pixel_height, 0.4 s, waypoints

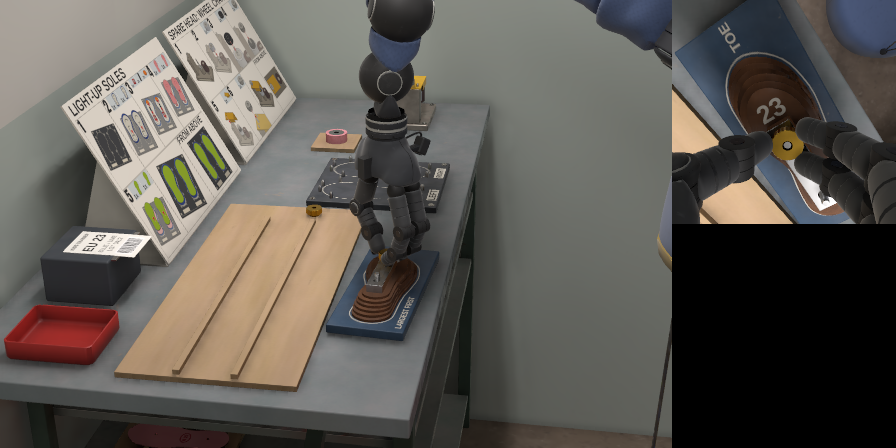R 58 714 1518, -1 100 0, 63 0 -77, 18, tips 0 -21 176, 15 19 177, -15 20 177. Camera 789, -1 41 91, 100 3 0

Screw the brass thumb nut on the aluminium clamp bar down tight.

R384245078501418500506t500497500i500503500m500502500
